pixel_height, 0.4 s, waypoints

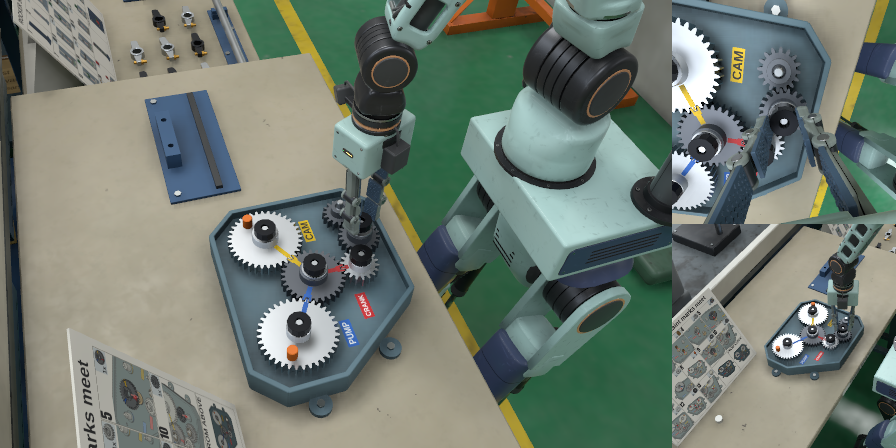R 90 727 653, 0 100 0, 71 -1 70, 31. Base. Camera 828, 5 75 65, 100 -7 0

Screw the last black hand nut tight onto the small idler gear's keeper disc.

R361213101499500501515 B500500500
